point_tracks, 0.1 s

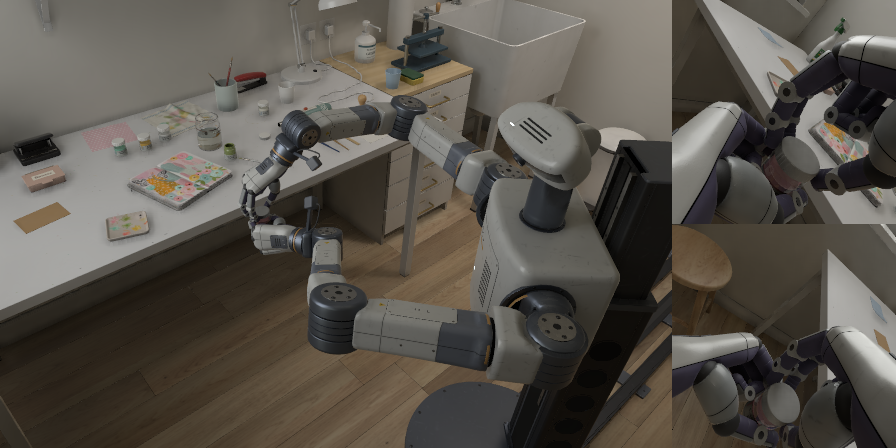R -179 -28 1307, -9 78 62, -86 26 -45, 25, tips -3 26 121, 28 64 124, 7 69 126, -10 43 56, -22 42 50. L -188 -12 1341, -37 -37 85, 93 -23 30, 9, tips 17 -26 123, 17 -54 124, 6 -46 60, -10 -43 56, -22 -42 51. Base. Camera 886, 1 -79 -61
0: (260.8, 169.5, 1.232)
1: (269.2, 209.0, 1.317)
2: (251.8, 213.7, 1.297)
3: (-0.003, 0.026, 0.121)
4: (0.028, 0.064, 0.124)
5: (0.007, 0.069, 0.126)
6: (-0.010, 0.043, 0.056)
7: (-0.022, 0.042, 0.050)
10: (271.7, 237.1, 1.239)
11: (264.3, 216.6, 1.345)
12: (252.9, 219.3, 1.337)
13: (0.017, -0.026, 0.123)
14: (0.017, -0.054, 0.124)
15: (0.006, -0.046, 0.060)
16: (-0.010, -0.043, 0.056)
17: (-0.022, -0.042, 0.051)
base: (0.000, 0.000, 0.000)

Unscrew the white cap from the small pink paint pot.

0: (260.6, 169.1, 1.233)
1: (271.1, 208.0, 1.320)
2: (249.4, 213.8, 1.295)
3: (-0.001, 0.018, 0.121)
4: (0.029, 0.073, 0.124)
5: (0.007, 0.078, 0.125)
6: (-0.010, 0.042, 0.058)
7: (-0.022, 0.041, 0.052)
10: (272.1, 237.7, 1.238)
11: (262.8, 217.4, 1.343)
12: (254.9, 219.3, 1.337)
13: (0.016, -0.074, 0.097)
14: (0.026, -0.015, 0.096)
15: (0.006, -0.045, 0.064)
16: (-0.011, -0.042, 0.056)
17: (-0.021, -0.041, 0.051)
